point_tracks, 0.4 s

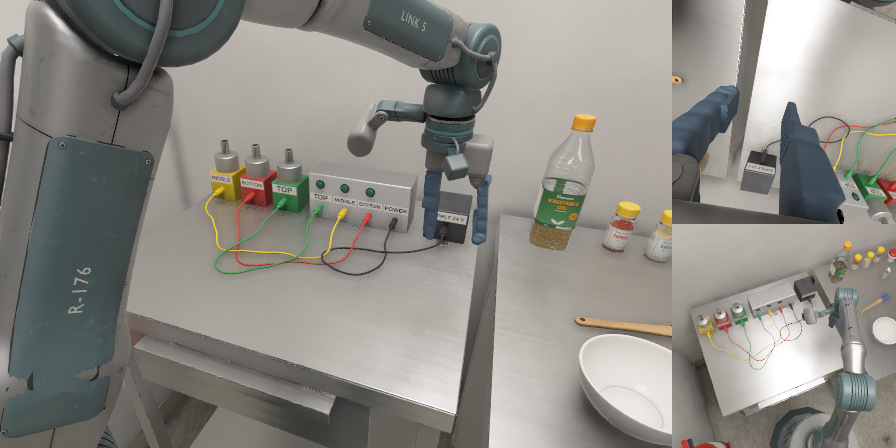R 152 8 620, 1 86 50, -93 -18 31, 54. Base. Camera 481, 0 -86 -50
0: (444.4, 153.5, 0.559)
1: (459.1, 232.3, 0.608)
2: (410.1, 223.6, 0.631)
base: (0.000, 0.000, 0.000)

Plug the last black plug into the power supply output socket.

0: (444.8, 153.0, 0.551)
1: (459.7, 233.3, 0.599)
2: (409.9, 224.5, 0.622)
